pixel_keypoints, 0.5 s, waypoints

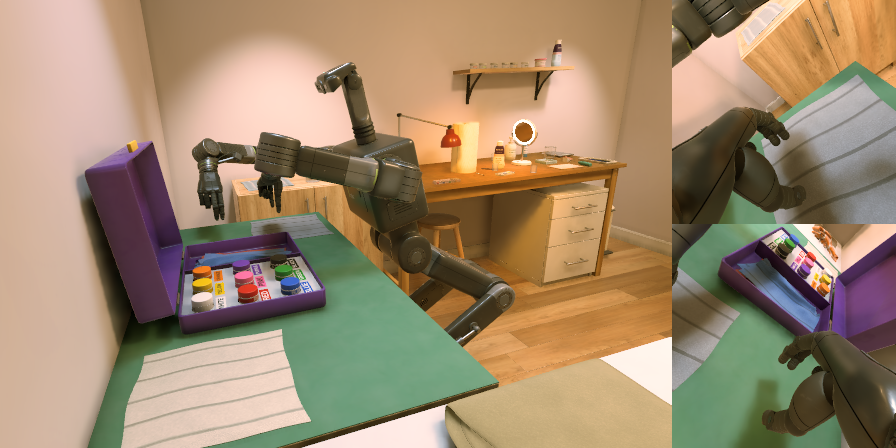R -389 -36 1324, 5 96 29, 30 26 -92, 62, tips 15 8 124, 24 85 125, 7 85 125, -10 40 66, -21 39 60. L -205 -62 1376, 5 95 32, 30 29 -91, 61, tips 15 -9 124, 23 -85 125, 6 -85 125, -10 -40 66, -21 -39 59. Base. Camera 440, -4 -95 -31

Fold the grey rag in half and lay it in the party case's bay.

R379428500383478497384486504t500500500i500500500m500500500r500500499l500500500 L438421500443476497438466503t500500500i500500500m500500500r500500500l499500500 B418500503
